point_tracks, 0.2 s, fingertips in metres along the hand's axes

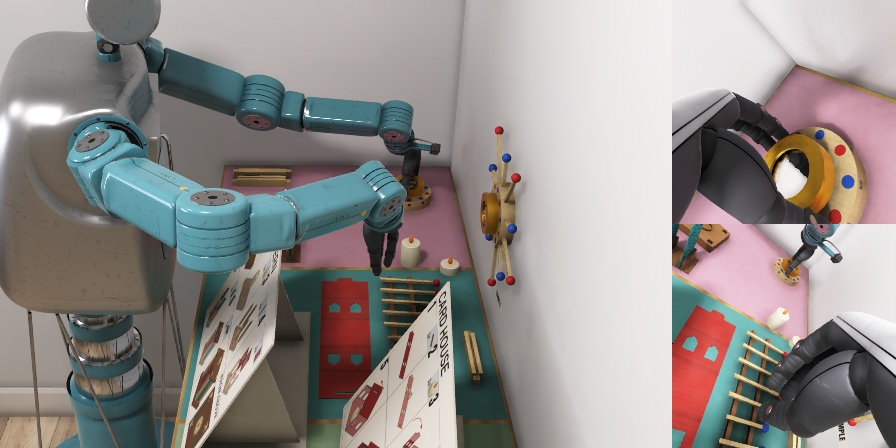R 72 64 1569, -2 85 52, 30 -50 82, 12, tips 15 33 125, 21 60 125, 4 60 125. L 161 -91 2106, -1 86 52, -25 50 -83, 75, tips 15 -2 125, 21 -92 125, 4 -92 125. Base. Camera 1067, 1 -85 -52
0: (381.6, 198.9, 1.506)
1: (375.9, 266.7, 1.556)
2: (380.9, 256.5, 1.582)
3 thumb: (0.015, 0.033, 0.125)
4 index: (0.021, 0.060, 0.125)
5 middle: (0.004, 0.060, 0.125)
10: (410.1, 133.2, 2.045)
11: (403.5, 192.2, 2.067)
12: (411.5, 172.4, 2.146)
13 thumb: (0.015, -0.002, 0.125)
14 index: (0.021, -0.092, 0.125)
15 middle: (0.004, -0.092, 0.125)
base: (0.000, 0.000, 0.000)

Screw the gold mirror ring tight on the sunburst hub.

0: (381.5, 198.8, 1.506)
1: (375.8, 266.6, 1.556)
2: (380.8, 256.4, 1.582)
10: (410.2, 132.8, 2.044)
11: (403.8, 191.2, 2.069)
12: (411.3, 172.6, 2.143)
13 thumb: (0.015, -0.006, 0.125)
14 index: (0.021, -0.086, 0.125)
15 middle: (0.004, -0.087, 0.125)
